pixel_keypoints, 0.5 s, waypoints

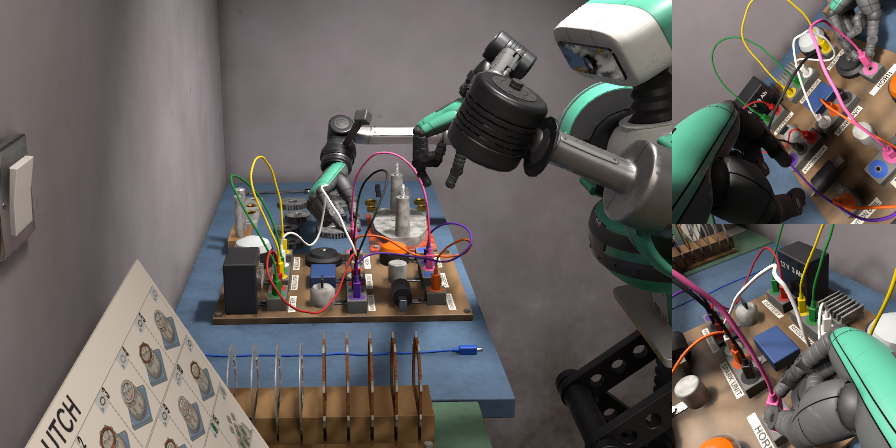R 25 5 1757, 46 84 -29, -77 21 -61, 1, tips 16 34 124, 16 58 125, 7 44 66, -10 42 59, -22 41 53. L 162 -70 1540, 0 98 22, 96 6 -26, 11, tips 15 -28 124, 16 -66 125, 6 -44 74, -10 -40 66, -21 -39 60. Base. Camera 591, -2 -96 -29

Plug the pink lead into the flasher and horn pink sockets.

R482425500516504499509507501t501505499i501495498m500500500r500500500l500500500 L603324501610438501591437500t500500500i500500500m500500500l500500500 B500500500
